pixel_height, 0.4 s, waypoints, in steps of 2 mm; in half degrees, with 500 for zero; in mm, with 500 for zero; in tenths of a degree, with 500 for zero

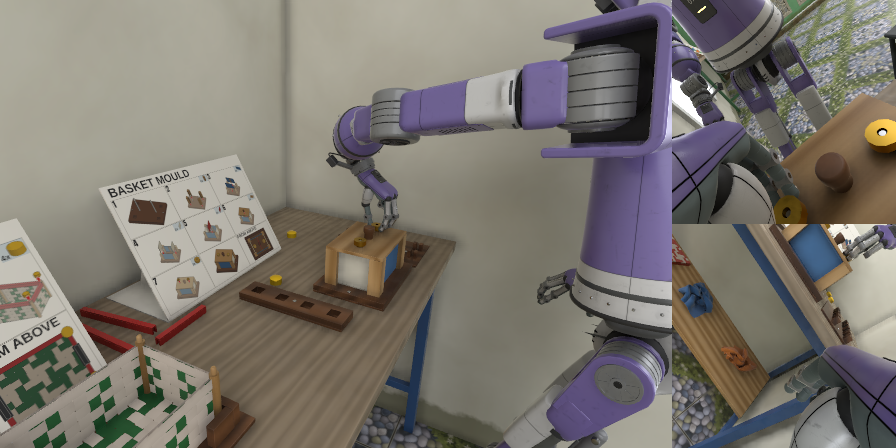R 603 534 876, -6 93 35, -96 -15 25, 96, tips 15 -12 123, 21 106 124, 4 106 125, -13 107 122. L 120 366 964, 0 100 0, -83 0 55, 21, tips 15 -28 124, 24 -64 126, 6 -63 125, -10 -43 56. Base. Camera 1303, 1 36 93, 100 -4 0

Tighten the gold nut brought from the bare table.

R565305384t500500500i500500500r500500500 L376218475500480500506t501503500i500496500m499497499r500500500 B500500500
